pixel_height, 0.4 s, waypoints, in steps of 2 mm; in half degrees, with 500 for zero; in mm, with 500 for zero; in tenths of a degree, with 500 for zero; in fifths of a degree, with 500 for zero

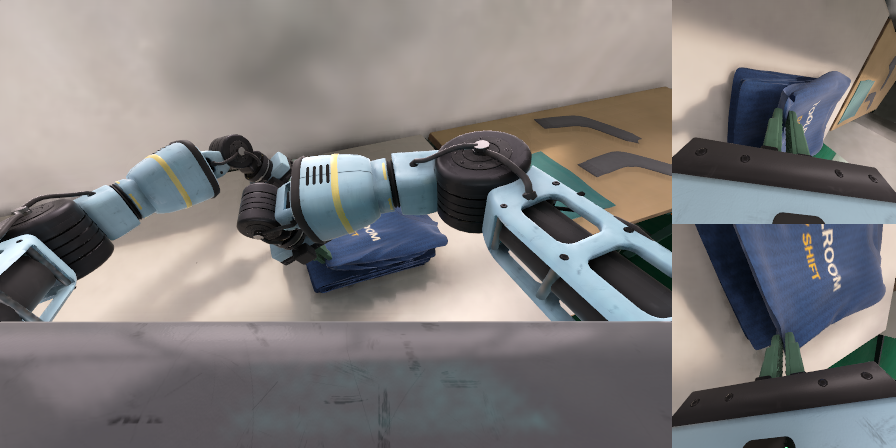R -27 500 300, 44 89 14, 85 -46 26, 6. L -96 501 497, 60 77 19, 74 -63 25, 7. Base. Head 0 52. Camera 1431, 0 79 62, 100 0 0

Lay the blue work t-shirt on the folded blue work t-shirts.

R319261455502500493501 L296198455500500499501 B500500500
